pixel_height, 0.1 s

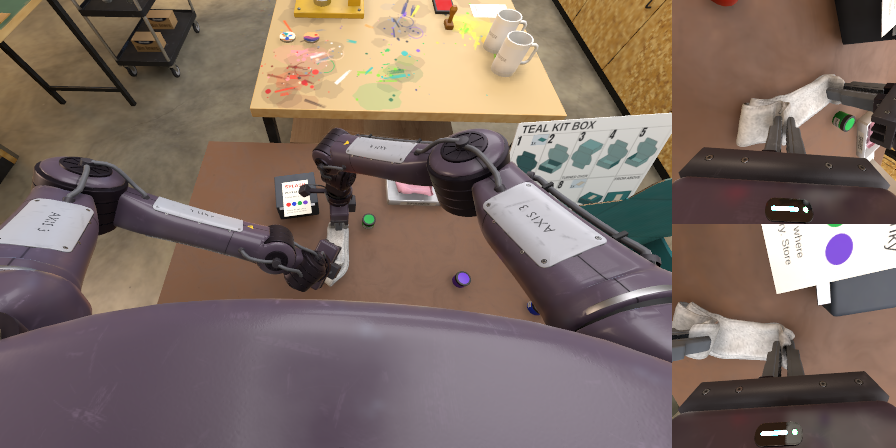R 8 721 360, 1 99 -15, -3 15 99, 7. L -12 707 245, 24 88 40, 45 -47 76, 6. Base. Camera 740, 0 89 45, 100 0 0

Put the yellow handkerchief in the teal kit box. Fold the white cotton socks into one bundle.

R338224019500500500499 L331259033499500500501 B500500500
